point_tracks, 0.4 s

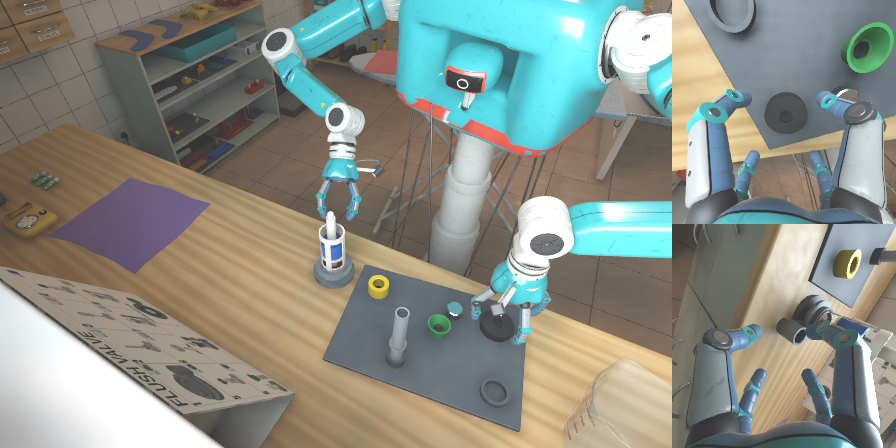R 2 -24 904, -9 99 8, -69 0 -72, 66, tips 0 -40 123, 40 0 123, 0 39 123, -39 0 123. L 304 160 705, 3 73 69, -100 6 -2, 91, tips 0 52 123, 53 0 123, 0 -52 123, -52 0 123. Camera 677, -3 -72 -69
0: (340.5, 160.6, 0.894)
1: (348.3, 213.2, 0.935)
2: (322.7, 212.3, 0.873)
3: (0.000, -0.040, 0.123)
4: (0.040, 0.000, 0.123)
5: (0.000, 0.039, 0.123)
6: (-0.039, 0.000, 0.123)
10: (523.6, 268.6, 0.622)
11: (473.0, 313.4, 0.704)
12: (534.1, 309.6, 0.706)
13: (0.000, 0.052, 0.123)
14: (0.053, 0.000, 0.123)
15: (0.000, -0.052, 0.123)
16: (-0.052, 0.000, 0.123)

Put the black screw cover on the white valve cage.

0: (339.8, 162.8, 0.892)
1: (347.8, 215.4, 0.932)
2: (321.9, 214.7, 0.871)
5: (0.000, 0.040, 0.124)
6: (-0.040, 0.000, 0.123)
10: (520.3, 273.6, 0.633)
11: (474.0, 317.0, 0.715)
12: (527.7, 313.8, 0.716)
13: (0.000, 0.045, 0.123)
14: (0.048, 0.000, 0.123)
15: (0.000, -0.046, 0.123)
16: (-0.046, 0.000, 0.123)
